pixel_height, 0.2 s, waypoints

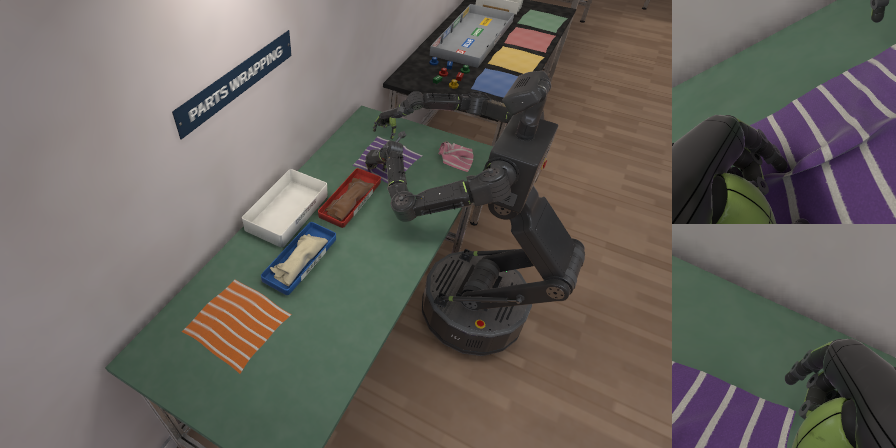R 204 1351 1854, -20 96 -18, -83 -6 56, 54, tips 15 0 124, 15 94 125, 7 44 74, -10 41 66, -21 39 60. L 171 1393 1661, 17 96 23, 82 -1 -57, 29, tips 15 -18 124, 15 -80 125, 6 -44 72, -9 -40 64, -21 -40 58. Base. Camera 1407, -1 73 69, 100 1 0

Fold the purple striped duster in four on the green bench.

R387136058495501497501t500500500i500500500m500500500r500499500l500501499 L377166011499500499499t499500500i499501500m500500500r500500500l500500500 B500500500
